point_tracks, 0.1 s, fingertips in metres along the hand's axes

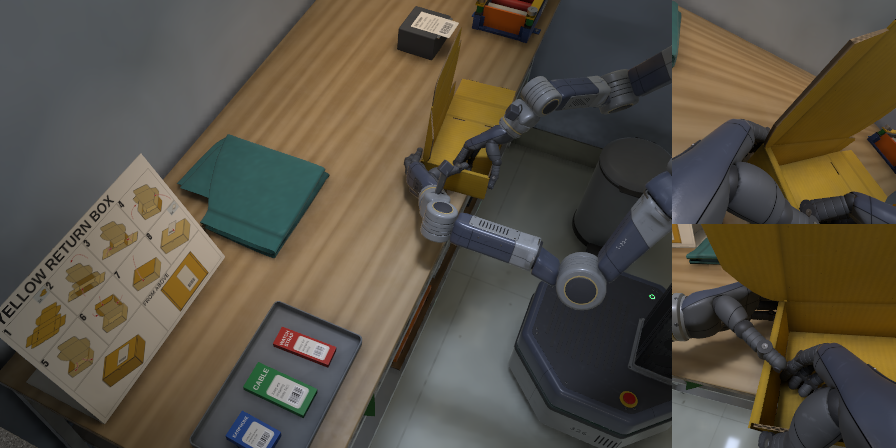R 325 -101 1551, -11 97 22, -85 -21 49, 58, tips 16 9 124, 20 84 125, 4 81 125, -12 77 121, -26 80 109. L 242 -145 1556, 58 -39 71, 81 40 -44, 96, tips 29 14 122, 21 -105 125, 4 -106 126, -12 -107 121, -28 -104 102. Base. Camera 2008, -1 -61 -79
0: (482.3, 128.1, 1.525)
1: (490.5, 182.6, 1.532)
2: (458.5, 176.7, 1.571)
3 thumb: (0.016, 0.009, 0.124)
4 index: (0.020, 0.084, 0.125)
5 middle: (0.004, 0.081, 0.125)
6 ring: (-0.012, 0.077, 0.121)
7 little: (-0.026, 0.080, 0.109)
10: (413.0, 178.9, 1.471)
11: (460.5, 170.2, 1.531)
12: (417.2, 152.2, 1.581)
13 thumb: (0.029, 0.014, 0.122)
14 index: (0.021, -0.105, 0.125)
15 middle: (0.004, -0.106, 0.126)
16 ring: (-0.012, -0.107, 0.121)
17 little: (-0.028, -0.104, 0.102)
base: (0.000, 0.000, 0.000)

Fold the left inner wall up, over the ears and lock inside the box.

0: (483.1, 125.1, 1.523)
1: (491.1, 179.4, 1.530)
2: (460.9, 174.4, 1.567)
3 thumb: (0.015, 0.014, 0.124)
4 index: (0.021, 0.083, 0.125)
5 middle: (0.004, 0.080, 0.125)
6 ring: (-0.013, 0.077, 0.121)
7 little: (-0.027, 0.079, 0.109)
10: (414.2, 178.7, 1.463)
11: (458.7, 168.4, 1.530)
12: (417.0, 152.0, 1.573)
13 thumb: (-0.007, 0.005, 0.121)
14 index: (0.021, -0.106, 0.124)
